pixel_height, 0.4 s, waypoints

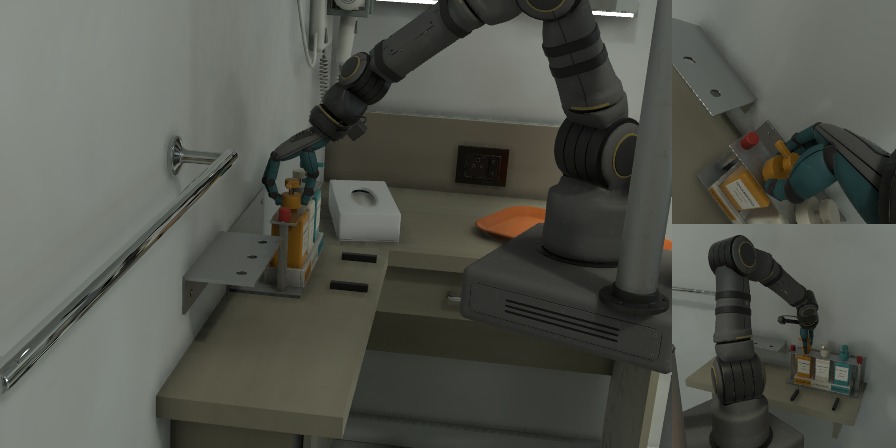R -47 429 1473, 1 100 0, -100 1 1, 25, tips 11 20 104, 18 58 105, 3 57 105. Base. Camera 571, 2 30 95, 100 -5 0

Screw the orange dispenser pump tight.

R288196143501604501485t503515496i500490498m500495498 B500500500
